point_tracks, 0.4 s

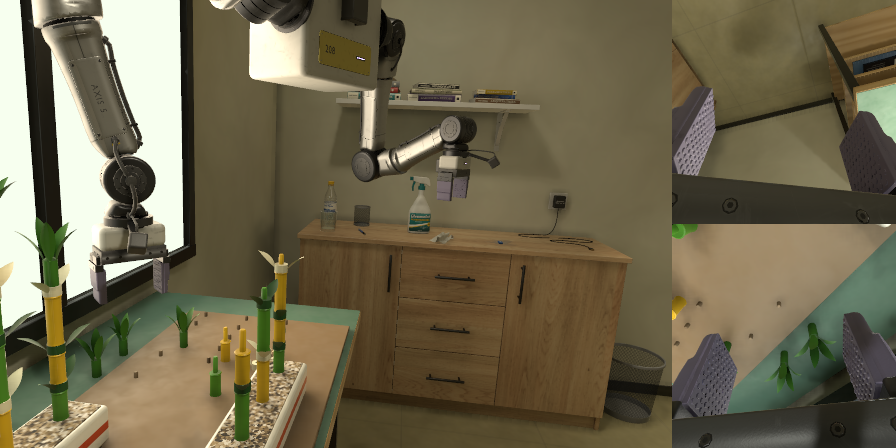R -323 102 726, -4 98 17, -76 8 -65, 80. L 316 -80 1247, -4 98 18, -60 12 -79, 94. Base. Camera 441, 4 -98 -18
0: (127.6, 212.3, 0.706)
1: (162.2, 282.1, 0.759)
2: (96.0, 293.0, 0.694)
10: (455.4, 148.9, 1.225)
11: (442.7, 195.1, 1.201)
12: (459.4, 192.3, 1.292)
base: (0.000, 0.000, 0.000)

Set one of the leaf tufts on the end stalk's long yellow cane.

0: (103.6, 231.6, 0.765)
1: (136.9, 295.1, 0.818)
2: (73.6, 305.9, 0.754)
10: (455.4, 149.0, 1.225)
11: (442.7, 195.2, 1.201)
12: (459.3, 192.4, 1.292)
